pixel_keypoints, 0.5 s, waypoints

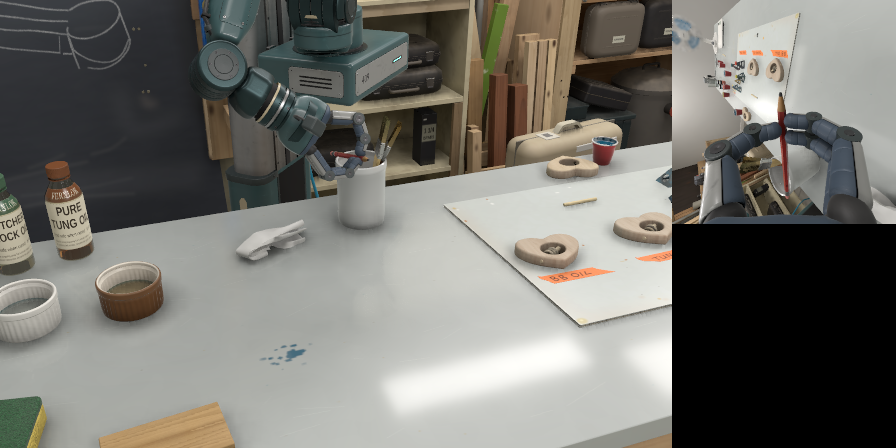R 36 -87 929, 82 47 32, -49 87 -1, 2, tips 0 -9 107, 10 7 108, -10 7 108. Camera 548, -2 -88 -47

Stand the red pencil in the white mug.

R452281585531310567529324558t500502499i500498499m500498499
